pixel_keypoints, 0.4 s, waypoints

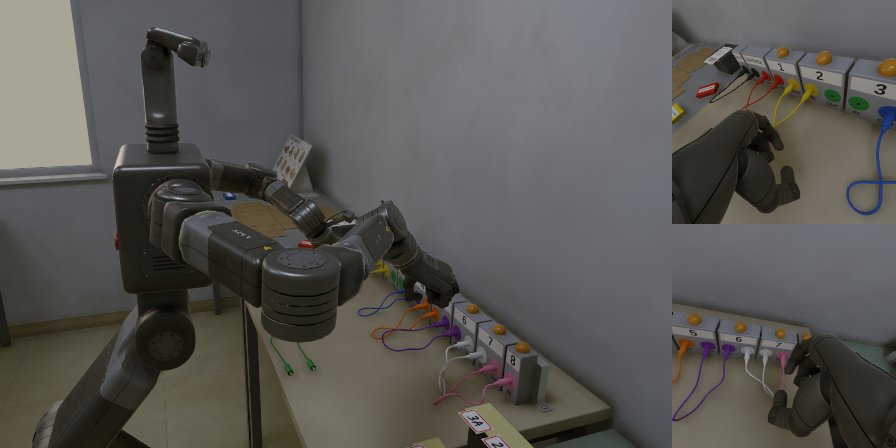R 184 156 1040, 0 81 59, 100 1 -2, 12, tips 18 27 106, 17 66 108, 6 43 74, -10 40 66, -22 39 59. L 21 136 1462, 28 94 18, -24 26 -94, 12, tips 18 -28 106, 18 -66 107, 7 -43 74, -10 -40 66, -21 -39 60. Base. Camera 652, 1 -95 -30

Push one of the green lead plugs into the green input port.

R598545502584614501597614501t500500500i499499500m500500500r500500500l501500499 L495511501505573504508569499t500500500i500500500m500500500r500500499l500500500 B469452500
